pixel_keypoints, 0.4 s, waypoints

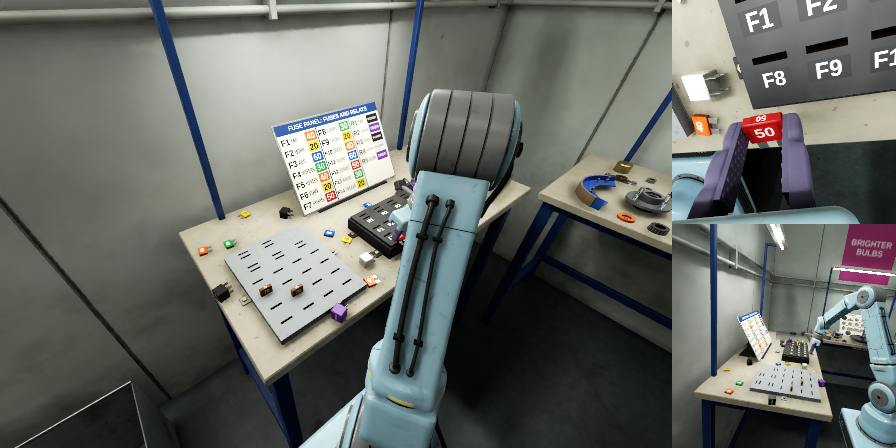R 177 22 754, -27 68 68, 78 -26 57, 28. Base. Head -38 38. Camera 561, 0 -78 -62

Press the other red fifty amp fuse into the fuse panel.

R624463548581481566585479546 B500500500
